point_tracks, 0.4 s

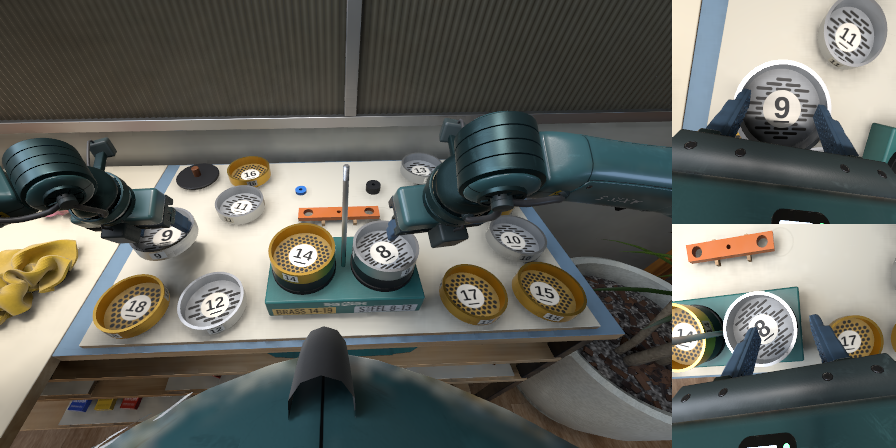R 120 9 436, -6 30 95, 99 -11 10, 60. L -307 8 507, -1 29 96, 100 -5 3, 77. Base. Head -2 47. Camera 480, 0 -68 -73
0: (448.5, 199.2, 0.322)
1: (388.2, 231.9, 0.432)
2: (438.6, 225.9, 0.440)
10: (111.8, 203.6, 0.392)
11: (189.2, 226.1, 0.509)
12: (133.8, 229.0, 0.506)
base: (0.000, 0.000, 0.000)
head: (-0.035, 0.819)

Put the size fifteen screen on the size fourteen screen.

0: (526.0, 208.7, 0.324)
1: (452.0, 236.4, 0.439)
2: (505.2, 238.2, 0.436)
10: (148.9, 199.2, 0.338)
11: (226.4, 224.5, 0.456)
12: (161.2, 229.6, 0.450)
head: (-0.034, 0.819)
